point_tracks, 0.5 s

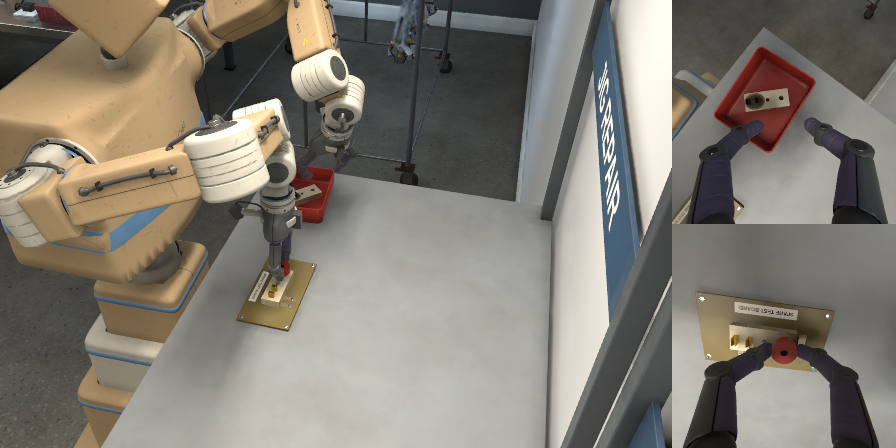R -100 79 1219, -1 77 64, 17 -63 76, 23, tips 0 -20 145, 0 20 146. L -26 -111 1353, -18 45 87, 91 -26 32, 47, tips 0 32 146, 0 -32 147. Base. Camera 1699, 0 -77 -64
0: (277.8, 215.4, 1.142)
1: (278.4, 273.6, 1.203)
2: (283.7, 258.1, 1.235)
3: (0.000, -0.020, 0.145)
4: (0.000, 0.020, 0.146)
10: (332.5, 136.3, 1.248)
11: (337.2, 165.4, 1.364)
12: (307.2, 173.2, 1.342)
13: (0.000, 0.032, 0.146)
14: (0.000, -0.032, 0.147)
base: (0.000, 0.000, 0.000)

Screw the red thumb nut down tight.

0: (277.9, 215.5, 1.142)
1: (270.8, 270.2, 1.210)
2: (291.3, 261.4, 1.228)
3: (0.000, -0.022, 0.145)
4: (0.000, 0.022, 0.146)
10: (332.5, 136.6, 1.248)
11: (337.2, 165.6, 1.364)
12: (307.3, 173.4, 1.342)
14: (0.000, -0.032, 0.146)
base: (0.000, 0.000, 0.001)
